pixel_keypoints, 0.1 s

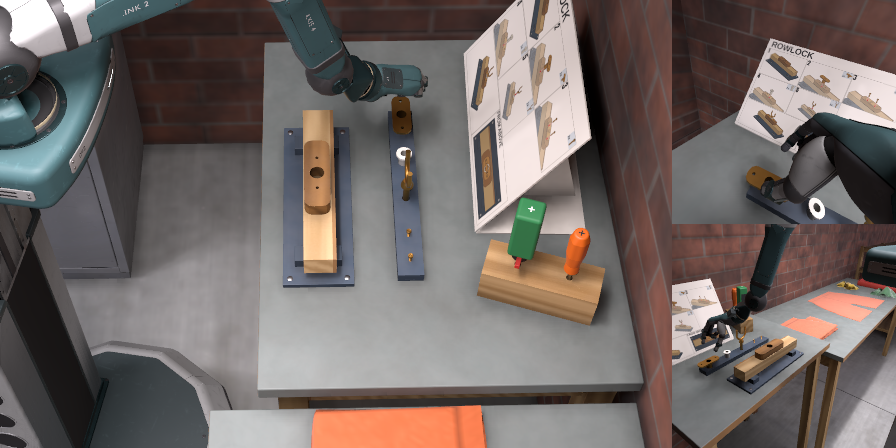R 111 -235 1976, 5 14 99, 100 -7 -4, 34, tips 15 13 124, 15 80 125, 6 44 75. Camera 1603, 0 -57 -82

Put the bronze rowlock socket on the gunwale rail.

R567271506550300505577300506t500500499i500500501m500500500
